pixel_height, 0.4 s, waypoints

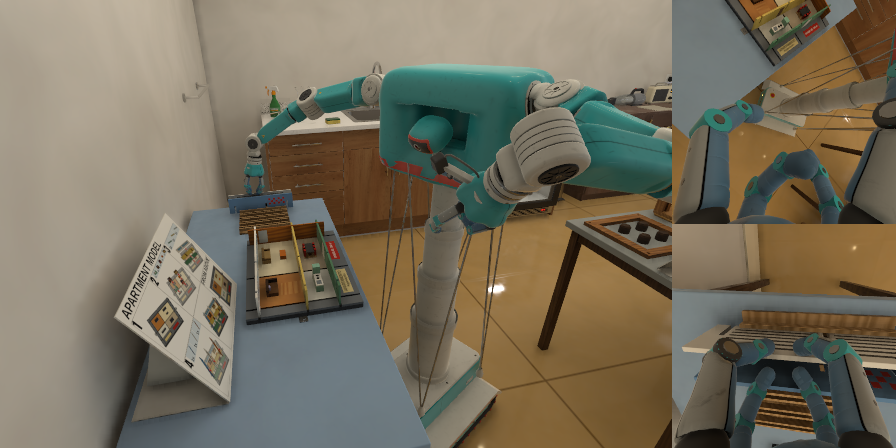R -371 597 1492, -13 99 -3, 84 10 -53, 28, tips 0 -21 123, 21 0 123, 0 21 123, -22 0 123. L 192 285 547, -23 76 61, -28 -65 71, 72, tips 0 102 102, 33 0 123, 0 17 79, -33 0 123. Base. Camera 681, -1 46 89, 100 2 0

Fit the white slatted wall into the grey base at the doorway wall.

R254193069501501500501t500499500i500500500m500500500r500500500 L455223396499500500499t500500500i500500500m500500500r500500500 B500500500
